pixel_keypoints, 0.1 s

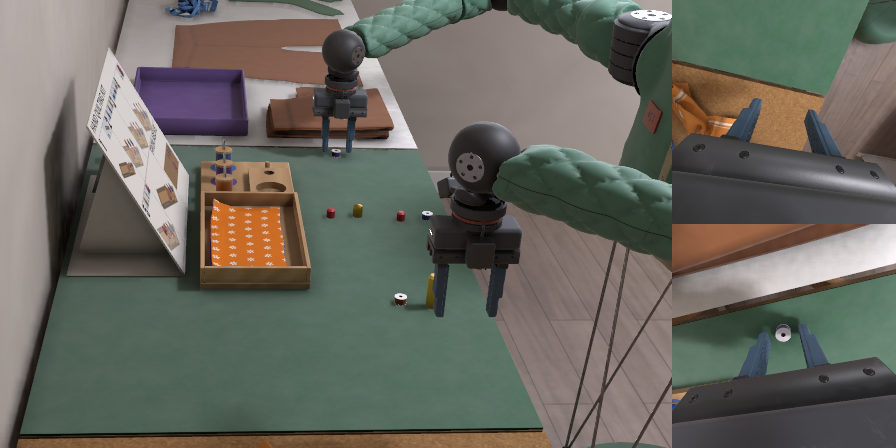R 2 -166 2381, -6 90 43, 99 1 12, 39. L 169 106 1457, -6 90 43, 99 1 12, 59. Camera 891, 6 -90 -43

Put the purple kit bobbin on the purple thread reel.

R504306501486386501514387501 L638496500657620500598620500
